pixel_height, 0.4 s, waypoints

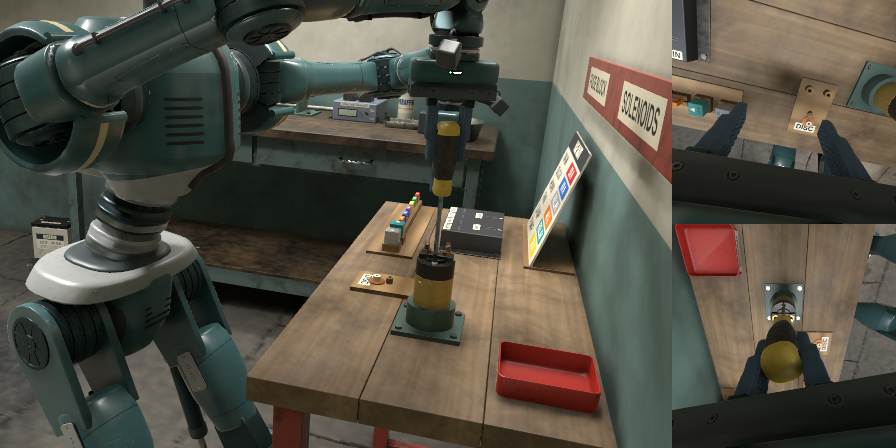R 157 157 865, 1 100 2, -100 1 3, 29. L 193 246 1084, -1 100 1, -26 1 -97, 78. Base. Camera 428, 2 30 96, 100 -6 0

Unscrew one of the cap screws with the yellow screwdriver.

R444154266498400500471 L439179182 B500500500
